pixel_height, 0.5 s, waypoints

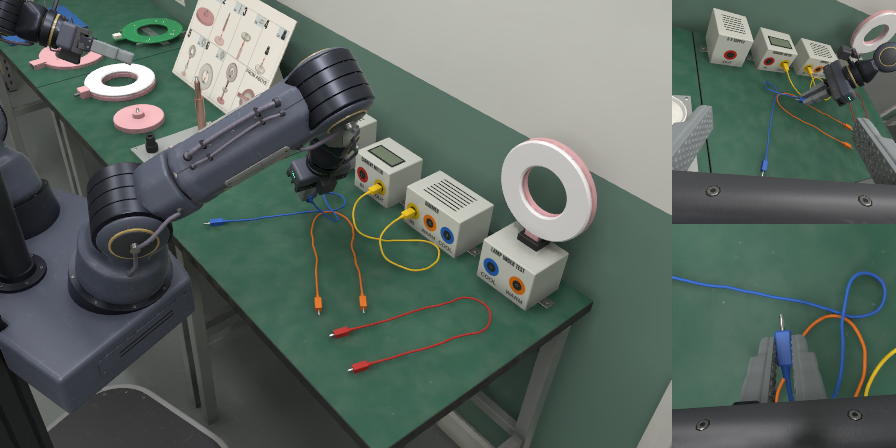R -38 835 1134, -23 89 40, 87 0 49, 12. L -388 590 1229, 91 41 8, 26 -40 -88, 110. Base. Camera 934, 1 63 78, 100 -2 0

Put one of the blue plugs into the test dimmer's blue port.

R357209095500572500488 L126056345500500500500 B500500500
